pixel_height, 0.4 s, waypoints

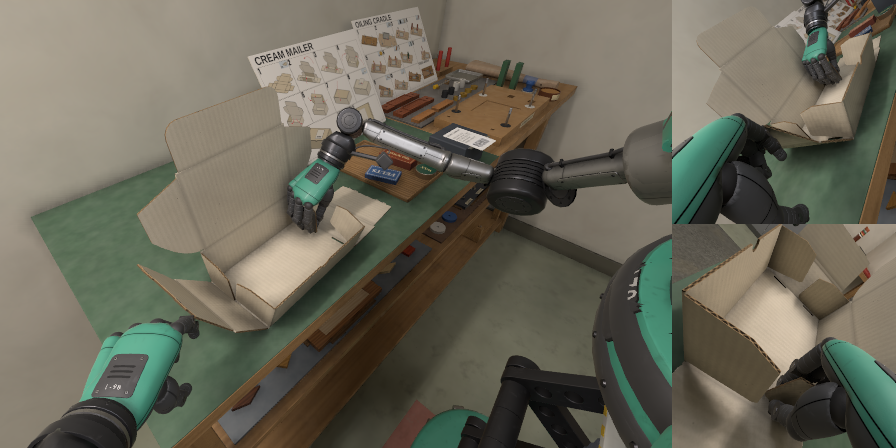R -56 459 531, -14 99 3, -64 -6 -77, 0, tips 18 41 123, 20 55 125, 4 52 126, -12 52 121, -27 50 109. L -189 397 202, -4 89 45, 0 45 -89, 33, tips 15 -13 124, 15 -79 125, 7 -44 74, -10 -40 65, -21 -39 59. Base. Camera 477, -1 65 76, 100 1 0

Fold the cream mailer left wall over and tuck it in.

R311231000500500499500t499508498i500493498m500497499r500500500l500500501 L225330081503470496501t500499500i500498500m500500501r500500501l500500500 B500500500
